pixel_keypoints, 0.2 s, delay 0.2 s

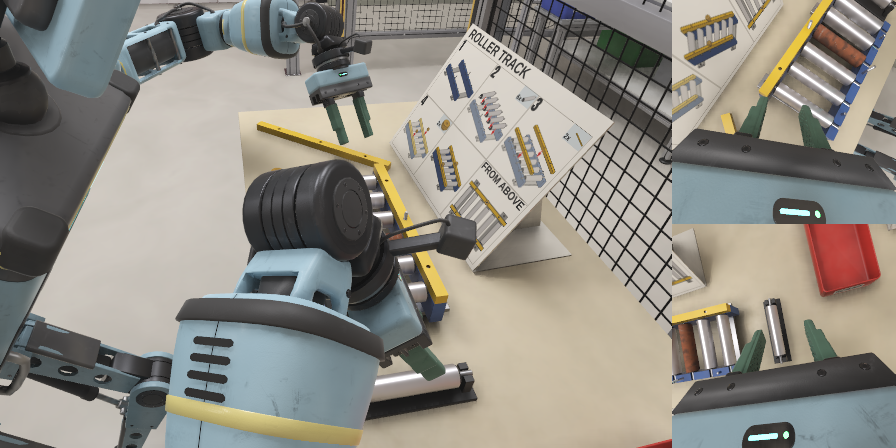R 83 115 467, 49 59 64, 20 64 -74, 55. L 36 -168 879, 32 94 10, -84 33 -44, 45. Base. Camera 564, 4 -76 -65

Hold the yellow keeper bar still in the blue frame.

R528578500 L531305421529413419562403411 B500500500
